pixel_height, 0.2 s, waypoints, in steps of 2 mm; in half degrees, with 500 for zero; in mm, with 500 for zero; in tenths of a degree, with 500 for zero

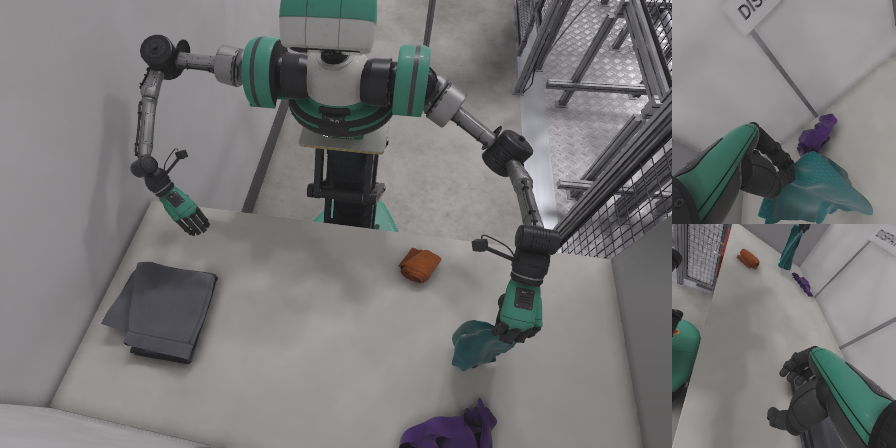R -503 973 584, 1 100 -1, 73 -1 -68, 48, tips 15 16 124, 21 78 125, 4 78 125, -12 79 122, -27 81 109. L 289 851 200, -5 98 -21, 25 21 94, 0, tips 15 -35 124, 21 -49 125, 6 -50 127, -12 -48 122, -27 -49 110. Base. Camera 1950, -7 87 49, 100 8 0

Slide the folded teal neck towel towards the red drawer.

R198219488500500500501t500500500i500500500m500500500r500499500l500500500 L507334547498493500500t505461480i497523488m499513492r500500500l500500500 B500500500
